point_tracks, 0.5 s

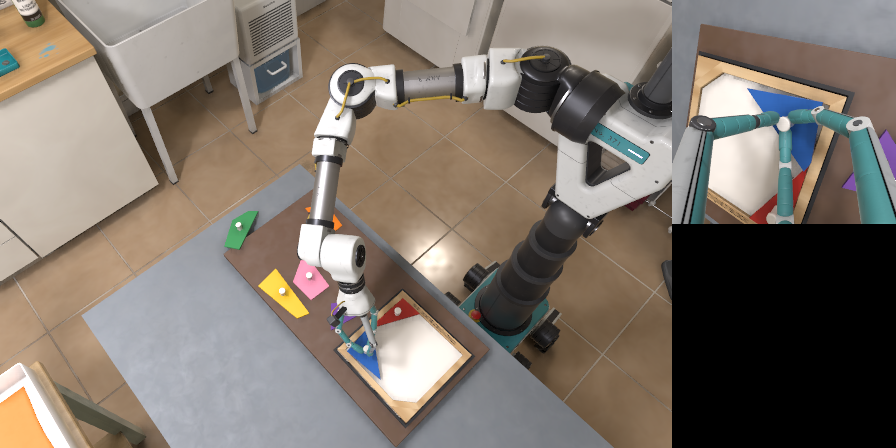R 74 298 1203, 19 81 55, -39 -45 80, 11, tips 0 -12 199, 11 5 199, -9 7 199. Base. Camera 1233, 0 -53 -85
0: (357.5, 311.8, 1.137)
1: (368.8, 351.9, 1.191)
2: (363.1, 343.5, 1.216)
3: (0.000, -0.012, 0.199)
4: (0.011, 0.005, 0.199)
5: (-0.009, 0.007, 0.199)
base: (0.000, 0.000, 0.000)

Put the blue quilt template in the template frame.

0: (355.0, 312.9, 1.144)
1: (365.3, 351.2, 1.202)
2: (361.7, 345.7, 1.218)
3: (0.000, -0.008, 0.198)
4: (0.003, 0.003, 0.197)
5: (-0.003, 0.002, 0.197)
